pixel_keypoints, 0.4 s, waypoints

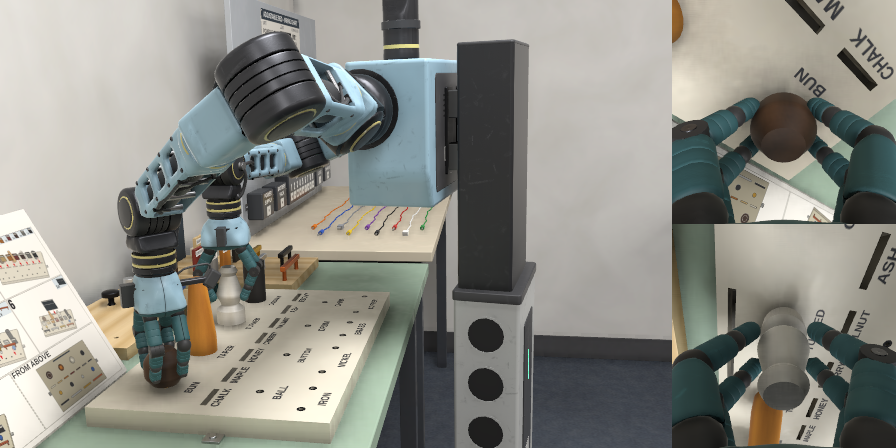R -188 118 1246, 4 98 20, 100 -4 -2, 38, tips 19 -27 131, 19 27 131, -19 28 131, -19 -28 131. L -243 197 991, 4 98 19, 47 15 -87, 38, tips 19 26 130, 19 -28 131, -19 -27 131, -19 27 131. Base. Camera 1238, -4 -98 -19

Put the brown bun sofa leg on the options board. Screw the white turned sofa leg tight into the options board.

R389500500377603484409593516t500500500i500500500m500500500r500500500 L321585500321717505335699495t500489497i500519494m500520494r500481495 B500500500
